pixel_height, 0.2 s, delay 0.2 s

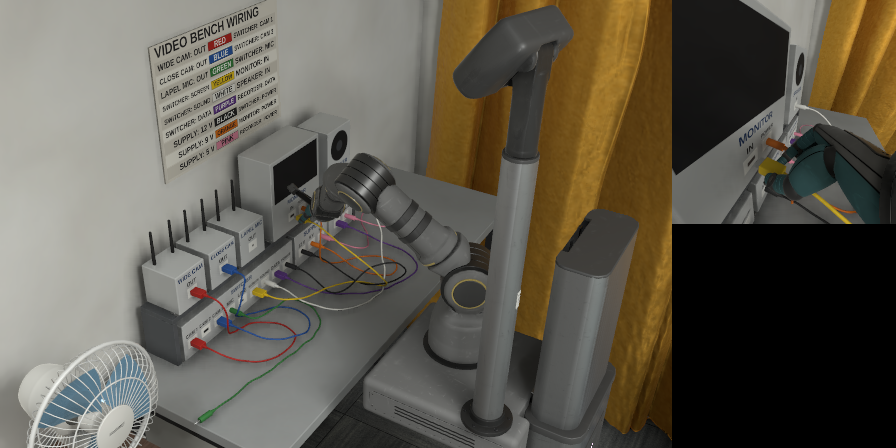R -73 1005 1680, -55 77 33, 52 0 86, 7, tips 16 26 104, 13 53 106, 5 38 52. Base. Camera 1174, 0 52 85, 100 0 0

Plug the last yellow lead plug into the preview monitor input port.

R302216169499494496493t500511497i501489497m500500500
